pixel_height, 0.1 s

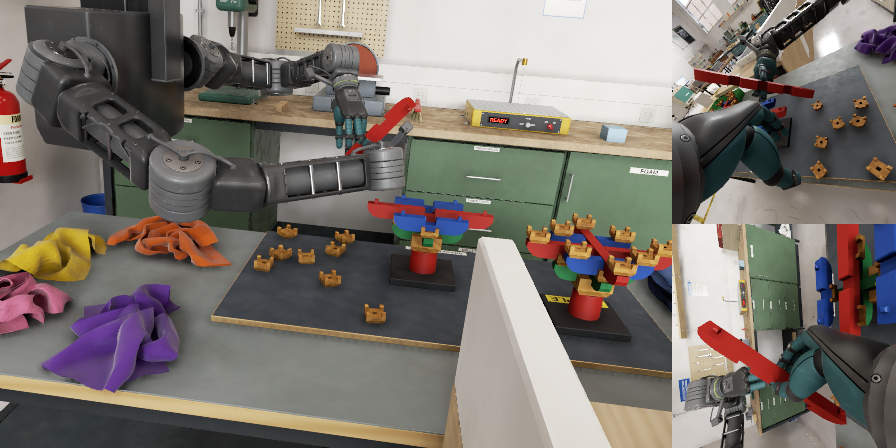R 90 263 1233, -45 -23 86, 62 62 49, 16, tips 15 30 124, 24 61 125, 6 61 125, -10 42 56. L 44 300 1386, 1 100 0, -36 0 93, 60, tips 15 -9 125, 24 -84 126, 6 -85 125, -10 -40 66. Base. Camera 549, 2 34 94, 100 -7 0

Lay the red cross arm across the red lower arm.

R371141297491500494485t501510497i499494498m500495498r500500500 L344146249t500500500i500499500r500500500 B500500500
